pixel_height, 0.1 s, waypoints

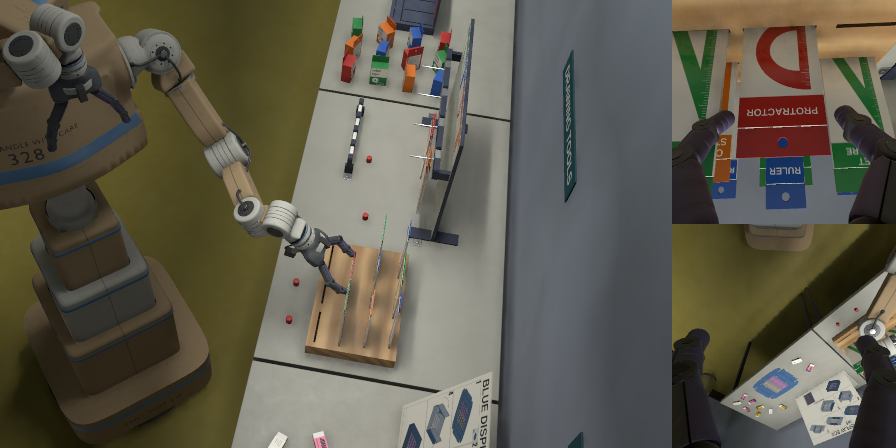R -391 1136 991, 5 100 -8, 84 0 54, 126, tips 0 -74 146, 0 74 147. L 137 1576 969, 69 71 -10, 15 0 99, 89, tips 0 53 146, 0 -52 147. Base. Camera 1729, 6 82 57, 100 -7 0

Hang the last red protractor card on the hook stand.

R088129593501500501500 L348271152500500498501t500499500i500501500 B500499500
